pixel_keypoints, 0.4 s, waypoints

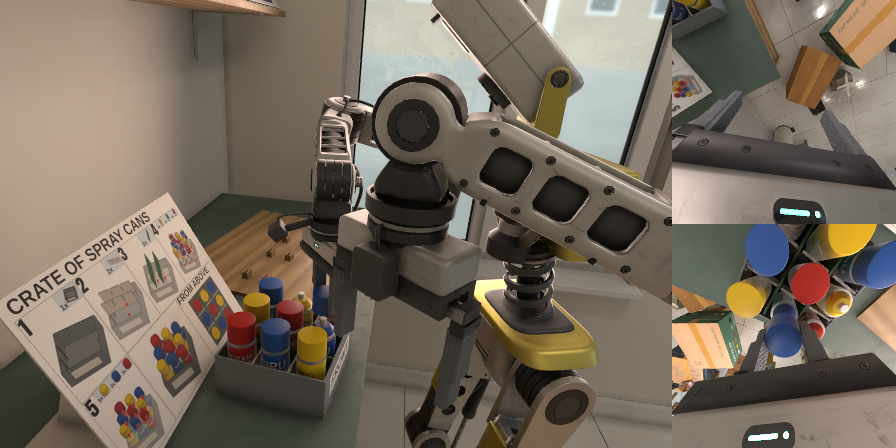R -16 127 746, -6 92 38, -49 -36 79, 42. L 49 116 402, -6 92 38, 68 32 -66, 110. Base. Camera 566, 6 -92 -38

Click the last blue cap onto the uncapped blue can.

R491530511496638516481613505 L569508501 B500500500
